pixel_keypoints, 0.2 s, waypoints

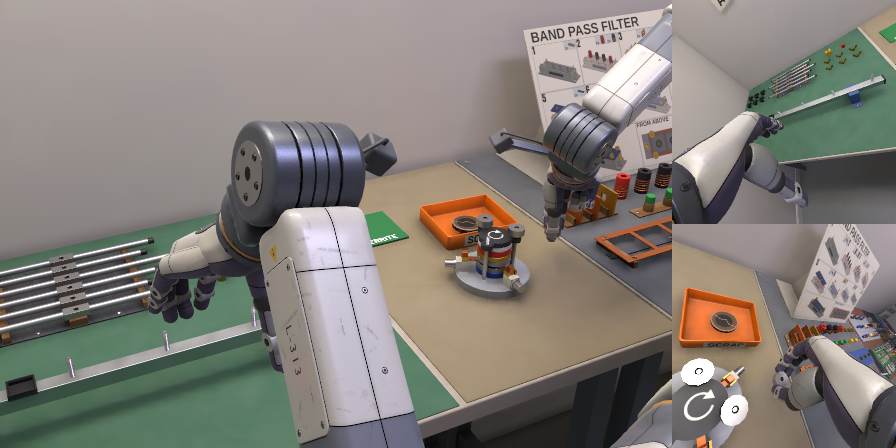R 332 5 1180, 0 86 51, 32 -48 82, 17, tips 15 30 124, 23 62 125, 6 62 125, -10 41 57, -22 42 52. L -89 92 684, 1 86 50, 72 35 -61, 96, tips 15 12 123, 21 -106 124, 4 -106 125, -13 -107 122, -28 -104 102. Base. Camera 665, -1 -86 -50

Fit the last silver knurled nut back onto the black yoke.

R716370475707485480704474471t501513496i499495498m500493497r500501499l500500500 L389478500 B500500500
